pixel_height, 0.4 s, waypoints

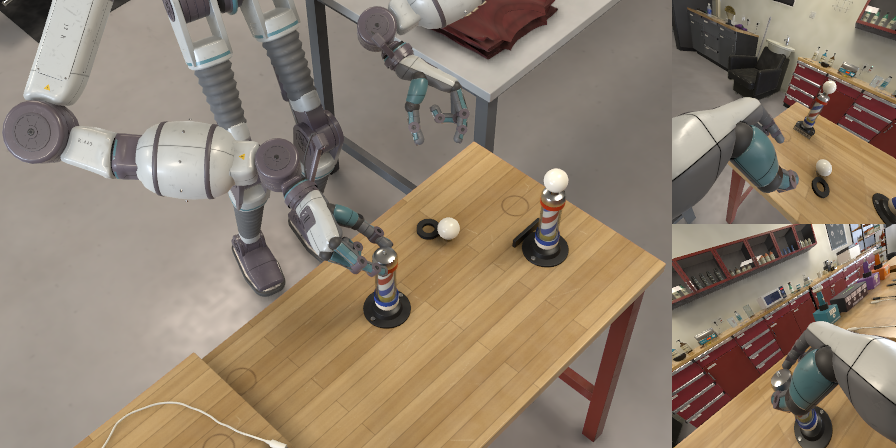R -9 1401 1088, 84 50 -20, -16 -12 -98, 27, tips 21 25 153, 22 90 155, 9 55 81. L 117 1438 1420, 0 65 -76, -100 0 -1, 36, tips 22 -19 154, 21 -97 155, 9 -54 93. Base. Camera 1565, -5 77 64, 100 6 0

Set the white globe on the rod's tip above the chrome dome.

R377254167500499499511t500493500i499508500m500499511 L435158112501480500501t500500500i500500500m500499500 B500500500
